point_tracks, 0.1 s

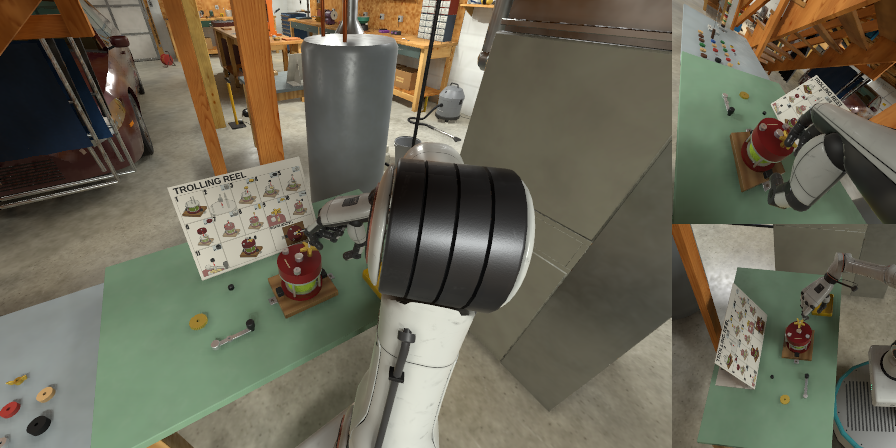R -9 75 774, -16 73 66, -95 -29 10, 34, tips 22 28 166, 22 104 164, 9 62 106, -14 57 94, -30 56 85. Base. Camera 722, 0 -77 -63
0: (339.1, 217.4, 0.694)
1: (341.3, 254.0, 0.771)
2: (322.0, 247.8, 0.776)
3: (0.022, 0.028, 0.166)
4: (0.022, 0.104, 0.164)
5: (0.009, 0.062, 0.106)
6: (-0.014, 0.057, 0.094)
7: (-0.030, 0.056, 0.085)
base: (0.000, 0.000, 0.000)

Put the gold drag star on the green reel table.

0: (330.0, 213.6, 0.697)
1: (333.9, 250.8, 0.772)
2: (316.4, 244.1, 0.782)
3: (0.023, 0.030, 0.158)
4: (0.022, 0.102, 0.158)
